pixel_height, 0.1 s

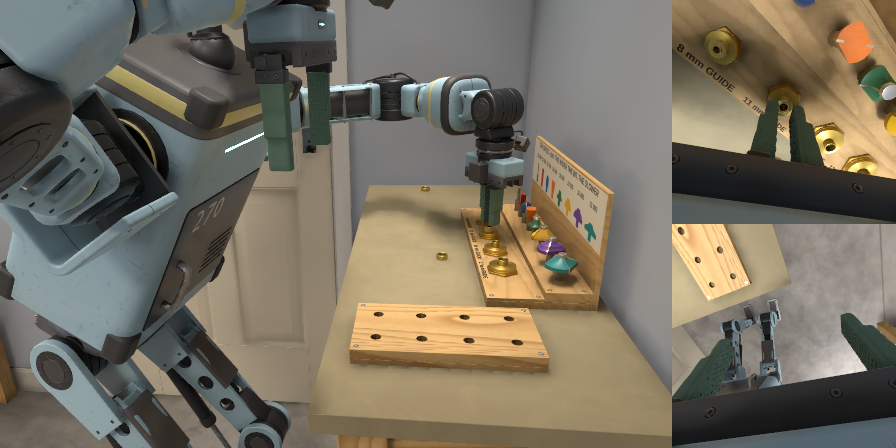R -35 95 502, 1 100 -1, -25 -1 -97, 110. L 287 338 962, 0 100 0, 40 0 -92, 13. Base. Camera 396, -1 33 94, 100 4 0

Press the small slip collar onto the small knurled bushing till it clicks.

R302143301 L489219052500500500500
